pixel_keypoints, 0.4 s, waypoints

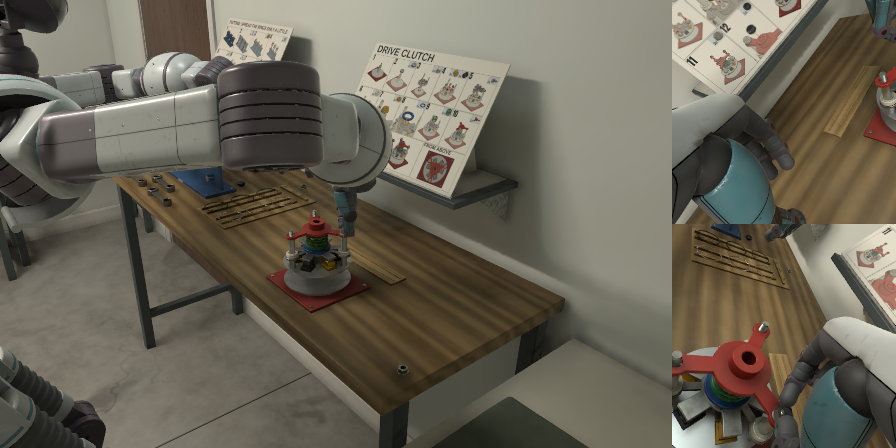R 22 16 1273, 0 91 42, -6 -42 90, 3, tips 22 37 134, 28 68 136, 9 53 84. L -174 -150 1488, 0 90 43, -100 4 -8, 44, tips 22 -26 153, 33 -90 155, 9 -90 155. Base. Camera 702, 0 -91 -42

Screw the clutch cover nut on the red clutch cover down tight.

R510434499508512502510508497t505527485i505475481m500501495 L430345500419413500447412500t500500500i500501500m500500500 B500500500
